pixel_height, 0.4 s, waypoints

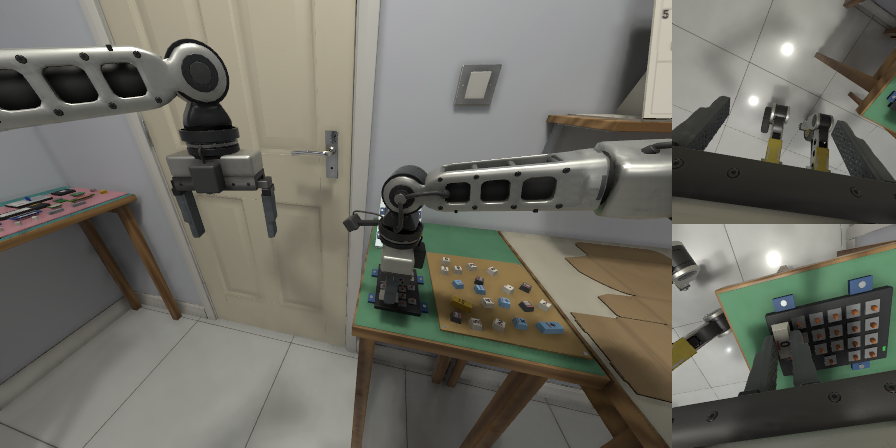R 104 324 316, 0 100 0, 24 0 97, 15. L -165 182 316, 0 100 0, 100 0 0, 110. Base. Camera 355, 0 48 88, 100 0 0

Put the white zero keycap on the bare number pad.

R388293026500500500515 L234228172 B500500500
